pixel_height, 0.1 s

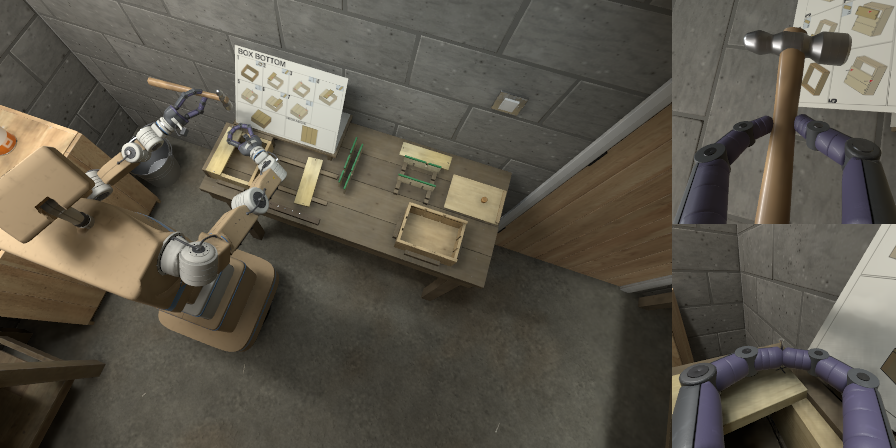R -416 1301 833, -65 4 76, 76 0 65, 0, tips 0 -7 130, 0 5 130. L -479 1111 839, 77 -21 60, 24 97 2, 15, tips 0 16 146, 0 -16 146. Base. Camera 1385, -1 95 31, 100 1 0

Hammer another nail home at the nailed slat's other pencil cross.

R233127082t500502499i500495496 L200094275500500499485t500471485i500538475 B500500500
